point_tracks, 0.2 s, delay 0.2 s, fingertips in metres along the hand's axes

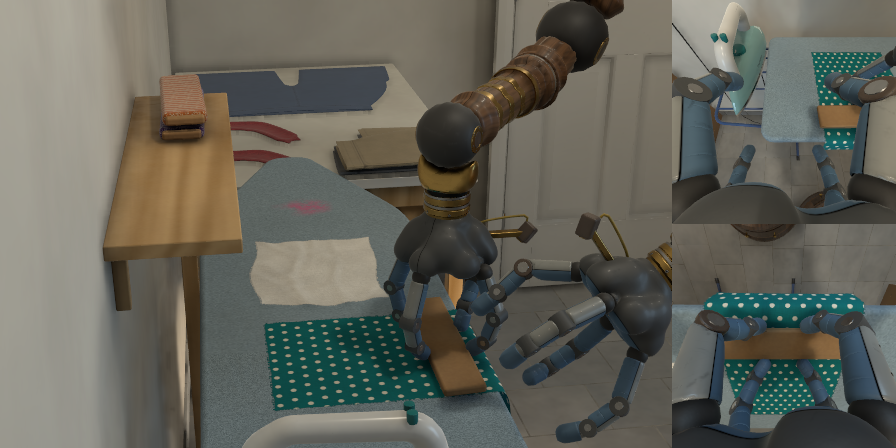R 145 150 1350, 1 92 39, -61 31 -73, 73, tips 0 -47 177, 46 -2 177, -3 46 177, -46 2 177. L 218 162 1143, -81 57 12, -49 -78 38, 151, tips 0 85 179, 85 0 179, 0 -85 179, -85 0 179. Base. Camera 1563, -1 -92 -38
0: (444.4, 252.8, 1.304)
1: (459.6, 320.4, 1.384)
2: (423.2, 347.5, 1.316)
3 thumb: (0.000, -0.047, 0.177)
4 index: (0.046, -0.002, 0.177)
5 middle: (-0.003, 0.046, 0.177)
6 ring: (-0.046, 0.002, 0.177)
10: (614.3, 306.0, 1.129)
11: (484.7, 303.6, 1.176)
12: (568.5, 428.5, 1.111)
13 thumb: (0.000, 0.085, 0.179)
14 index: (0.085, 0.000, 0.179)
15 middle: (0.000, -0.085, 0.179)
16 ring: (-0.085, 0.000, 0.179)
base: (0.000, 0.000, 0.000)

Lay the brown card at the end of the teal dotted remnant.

0: (444.5, 256.9, 1.306)
1: (459.6, 324.2, 1.386)
2: (423.1, 351.5, 1.318)
3 thumb: (0.000, -0.048, 0.177)
4 index: (0.047, -0.002, 0.177)
5 middle: (-0.003, 0.047, 0.177)
6 ring: (-0.047, 0.002, 0.177)
10: (614.2, 306.0, 1.129)
11: (484.6, 303.6, 1.176)
12: (568.4, 428.6, 1.111)
